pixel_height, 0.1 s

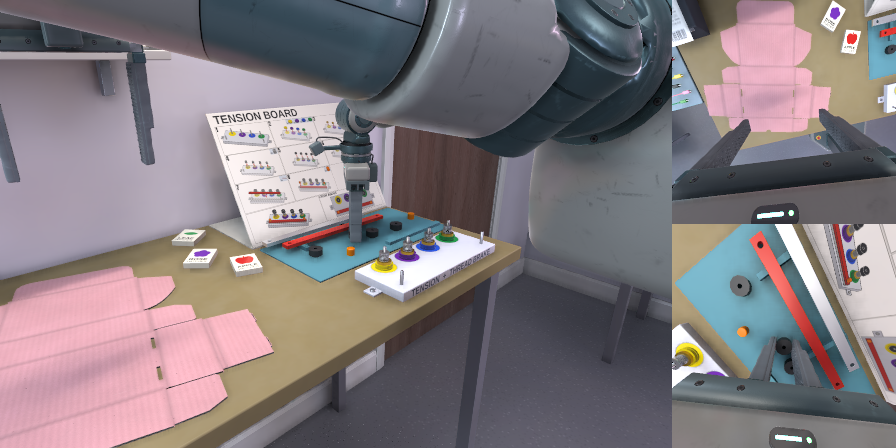R 42 363 909, 0 100 0, -3 0 100, 28. L -293 109 501, 0 100 0, 80 0 60, 128. Base. Camera 380, 0 35 94, 100 0 0

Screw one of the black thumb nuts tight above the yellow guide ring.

R355219051500490500472 L083160271500500500500 B500500500
